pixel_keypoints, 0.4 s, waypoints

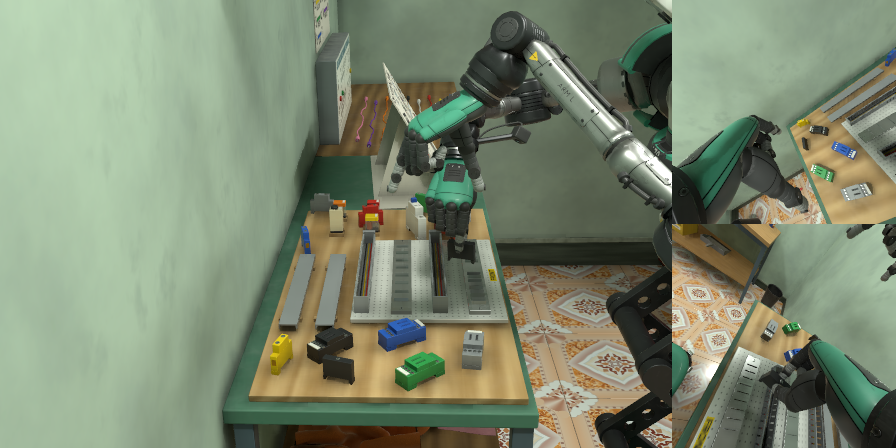R 209 31 1331, 4 92 38, -29 38 -88, 0, tips 18 36 124, 16 56 125, 6 45 63, -10 43 56, -22 42 51. L 135 -54 1070, 5 93 38, 100 -1 -9, 72, tips 15 12 123, 16 -106 124, 6 -44 74, -10 -40 66, -22 -39 60. Base. Camera 664, -5 -93 -38

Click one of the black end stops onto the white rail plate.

R642474485639572483641578486t503520492i504480491m500500500r500499500l501499501 L597310500629439500566440500t500500500i500500500m500500501r499500501l501500500
